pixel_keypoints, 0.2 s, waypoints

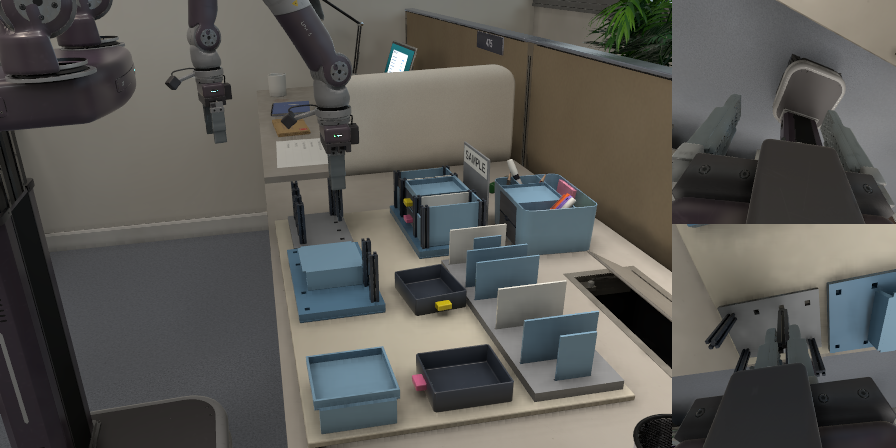R 3 -85 1254, 6 92 39, 14 38 -91, 13. L -288 -219 1494, 5 92 38, 36 34 -87, 94. Base. Camera 534, -5 -92 -39

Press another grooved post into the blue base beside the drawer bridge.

R503355460505443457507448466 L374288500385371500376356500 B500500500
